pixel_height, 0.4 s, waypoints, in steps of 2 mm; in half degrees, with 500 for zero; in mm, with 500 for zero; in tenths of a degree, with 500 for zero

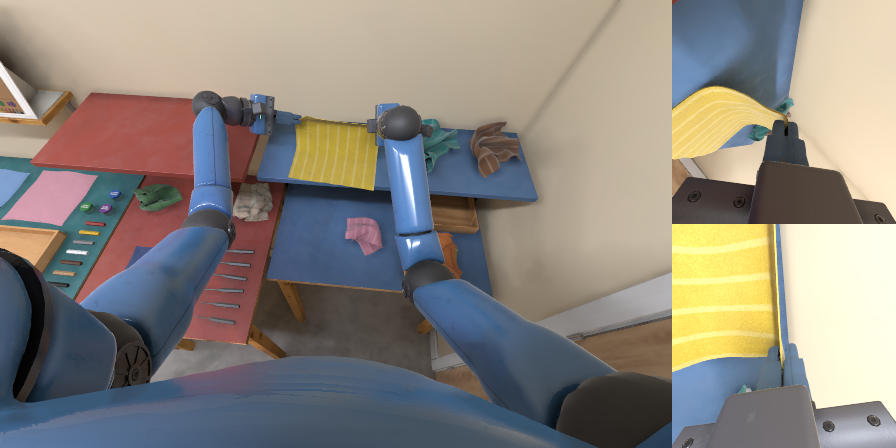R 118 526 633, -5 64 77, -4 -77 64, 6. L -112 529 661, 84 42 34, 15 -79 60, 2. Base. Camera 1754, 0 86 52, 100 0 0

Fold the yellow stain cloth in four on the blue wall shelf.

R378126614500501500498 L294119613504504505498 B500500500
